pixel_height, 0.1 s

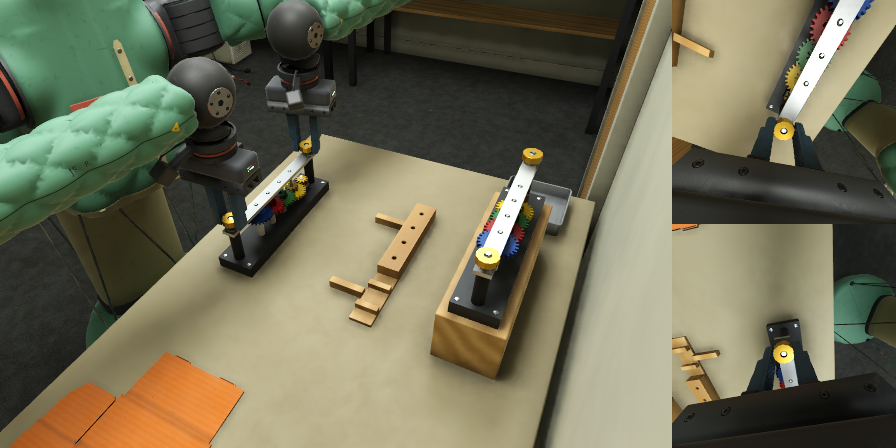R -185 502 594, 0 100 0, -90 0 43, 25. L -77 502 794, 0 100 0, -97 0 26, 25. Camera 606, -3 66 75, 100 5 0

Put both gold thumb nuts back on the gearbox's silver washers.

R229218102500551500476 L306144103500550500475
